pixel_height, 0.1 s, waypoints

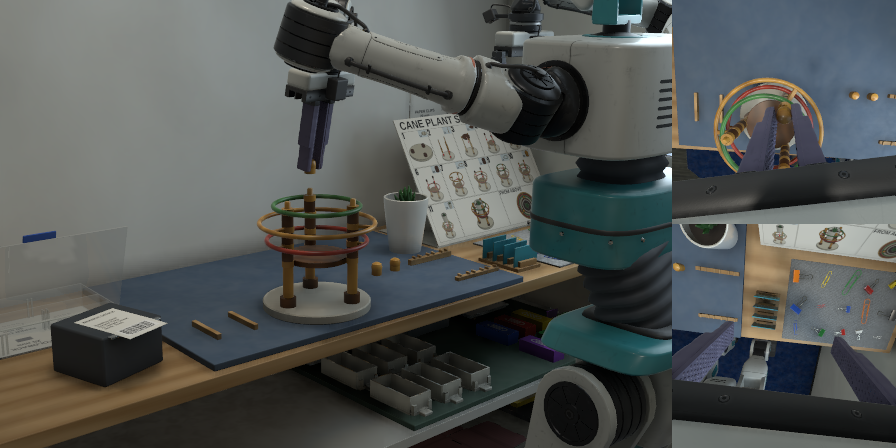R 379 248 1894, 0 100 0, 78 0 63, 128. L -44 295 1597, -14 98 11, 62 0 78, 20. Base. Camera 552, 0 25 97, 100 0 0

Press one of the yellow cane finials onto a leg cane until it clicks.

R520113303 L309166248500500500480 B500500500
